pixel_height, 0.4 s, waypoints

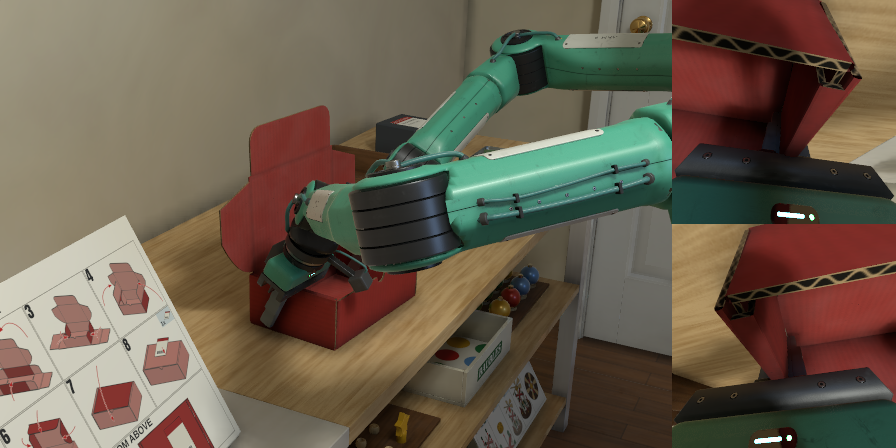R 47 638 1514, -38 89 25, -56 0 -83, 10. L -82 640 1324, -38 89 25, -55 0 -83, 9. Base. Camera 664, 1 35 94, 100 -2 0

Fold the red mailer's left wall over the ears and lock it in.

R360254048500500502514 L278302048502500502515 B500501500
